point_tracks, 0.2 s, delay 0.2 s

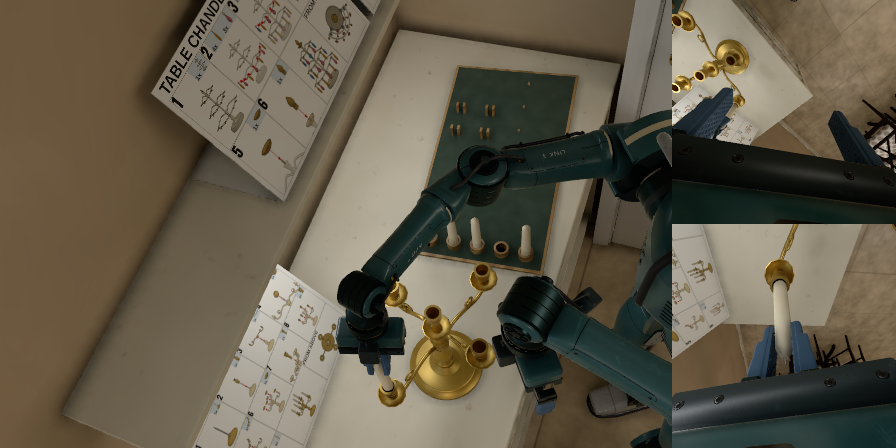R 76 253 1336, 17 68 71, 98 -2 -22, 17. L 268 198 1049, 21 48 85, 22 83 -52, 110. Base. Camera 1626, -21 -48 -85
0: (368.2, 326.3, 1.251)
1: (367.4, 365.8, 1.340)
2: (388.2, 366.3, 1.332)
10: (528.6, 335.0, 0.946)
11: (544.4, 410.1, 1.015)
12: (511.8, 323.4, 1.082)
base: (0.000, 0.000, 0.000)

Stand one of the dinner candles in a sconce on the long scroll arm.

0: (369.3, 328.5, 1.259)
1: (373.2, 367.7, 1.346)
2: (384.3, 368.0, 1.342)
10: (528.8, 335.1, 0.946)
11: (544.6, 410.3, 1.015)
12: (511.9, 323.6, 1.082)
